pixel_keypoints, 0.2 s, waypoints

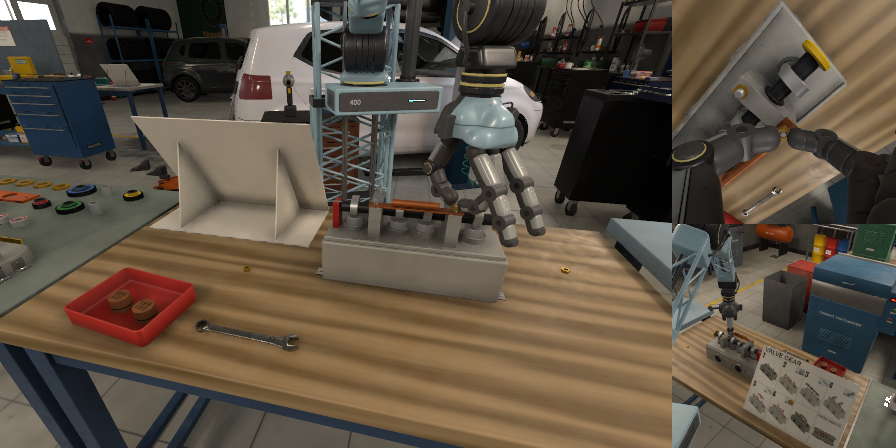R 204 -31 549, -1 88 48, 50 42 -76, 6, tips 0 -16 157, 30 118 163, 0 13 160, -30 117 163. Base. Camera 394, 0 -88 -47

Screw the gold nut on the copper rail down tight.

R634365500616468498622476502t500506496i500492506m500489495r500492506 B500500500
